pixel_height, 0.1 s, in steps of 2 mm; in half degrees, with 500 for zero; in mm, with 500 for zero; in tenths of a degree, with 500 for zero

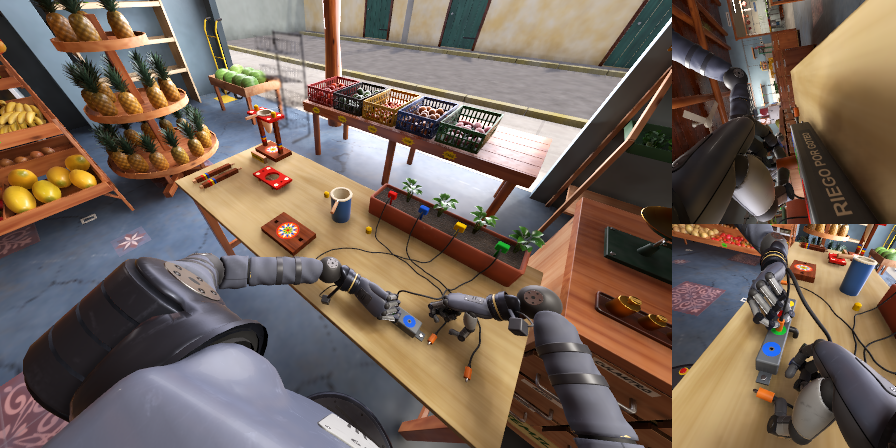R 285 628 212, -32 89 -31, -69 0 72, 16, tips 17 25 106, 17 69 108, 6 44 75, -10 40 66, -21 39 60. L 176 626 274, 86 47 19, -31 19 93, 2, tips 15 -34 106, 19 -57 107, 7 -45 63, -10 -43 56, -22 -42 51. Base. Camera 1478, 0 72 69, 100 0 0

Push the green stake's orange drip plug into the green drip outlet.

R441327425500500500499t499500500i500500500m500500500r500500499l500500500 L395306421497500501498t505481489i504519488m500500501r500500500l501501501 B500500500
